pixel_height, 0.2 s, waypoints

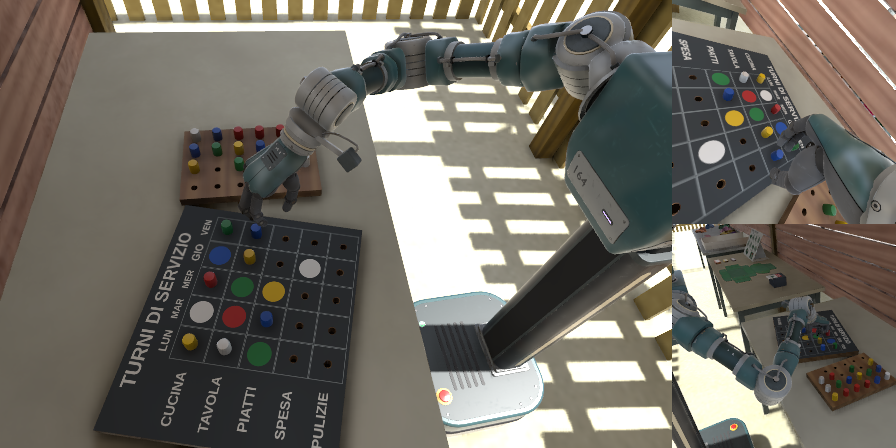R -67 612 442, 0 100 -1, -85 0 -52, 34, tips 15 22 124, 24 72 126, 6 72 125, -10 40 66, -22 39 60. Base. Camera 715, 6 82 57, 100 -7 0

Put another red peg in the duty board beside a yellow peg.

R280156095501505499499t500501500i500500500m500500500r500500500l501499500 B500500500
